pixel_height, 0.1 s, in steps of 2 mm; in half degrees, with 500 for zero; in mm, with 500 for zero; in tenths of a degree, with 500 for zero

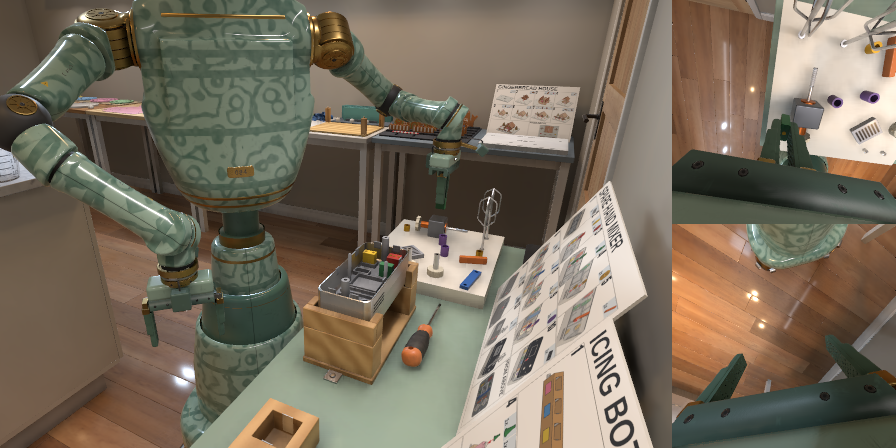R -281 509 680, 0 100 0, 96 0 29, 110. L 275 365 1057, 0 100 -1, -50 -1 -87, 11. Base. Camera 1283, 0 38 92, 100 0 0

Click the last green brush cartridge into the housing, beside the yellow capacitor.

R188332387 L435194470500500501489 B500500500
